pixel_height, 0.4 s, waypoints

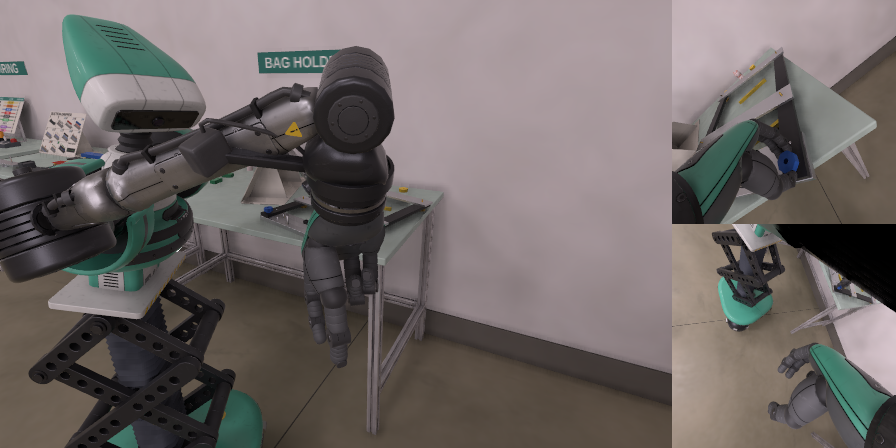R -7 241 297, 7 94 -34, -18 35 92, 44, tips 15 17 124, 24 76 125, 6 77 126, -10 40 66, -22 39 60. L 7 498 1106, 0 100 1, -50 1 -86, 24, tips 16 -27 124, 24 -68 125, 6 -65 124, -10 -43 56, -22 -42 51. Base. Camera 545, -1 38 92, 100 2 0

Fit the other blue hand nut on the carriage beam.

R332338304500500501500 L340234045499578501485t503471489i497519493m500509498 B500500500
